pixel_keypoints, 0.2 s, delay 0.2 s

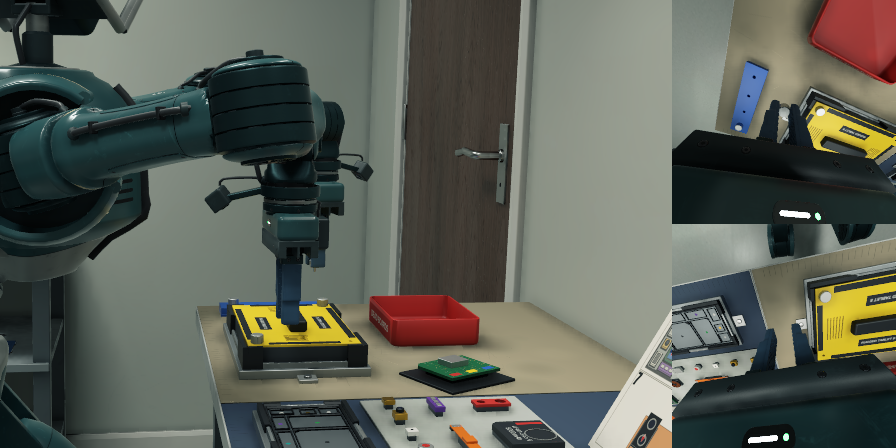R -58 104 1197, -3 99 13, -24 -14 96, 23. L -32 52 1541, -3 99 14, 36 14 -92, 14. Base. Camera 371, 3 -99 -14

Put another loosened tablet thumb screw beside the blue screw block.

R435475532421622535443614528 L474460539475573542468568537 B500500500
